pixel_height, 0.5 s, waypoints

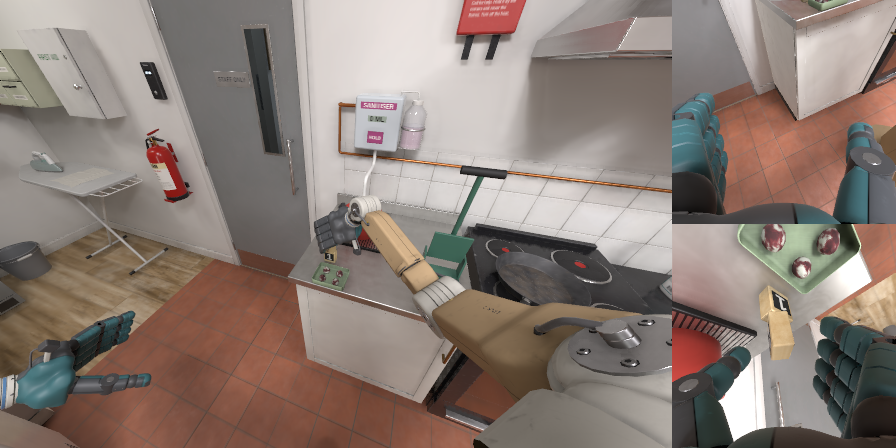R -9 564 696, -37 81 46, -89 -17 -42, 84, tips 0 -57 181, 43 53 184, 14 53 184, -14 53 184, -43 53 184. L -563 645 294, 55 53 65, 72 10 -69, 156, tips 0 97 180, 43 -93 183, 14 -93 183, -14 -93 183, -43 -93 183. Camera 694, 0 58 81, 100 0 0

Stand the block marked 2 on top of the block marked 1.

R336224206500500500506t500497500i500503500m500503500r500503500l500503500 L128351049500500500500
